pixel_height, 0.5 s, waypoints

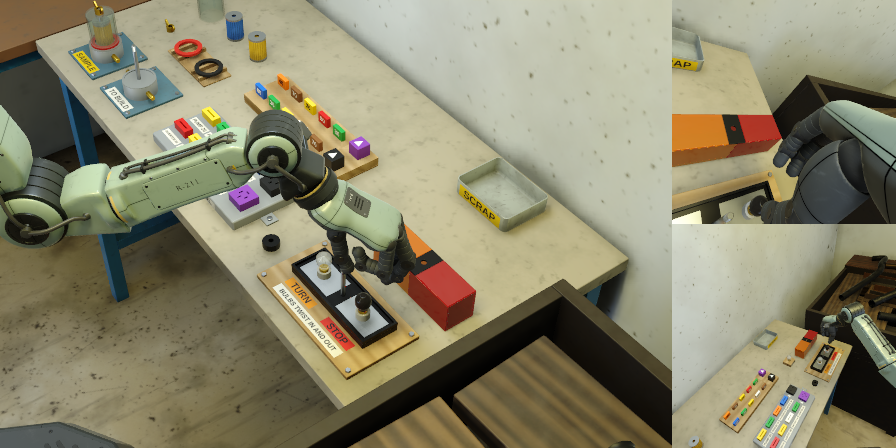R 44 1058 985, 0 100 0, 98 0 -19, 40, tips 19 27 149, 31 85 150, 8 85 150, -13 48 80. Base. Camera 1182, 0 70 71, 100 0 0

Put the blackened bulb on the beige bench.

R362293070499524500495t500503500i500498500m500498500r500500500 B500500500
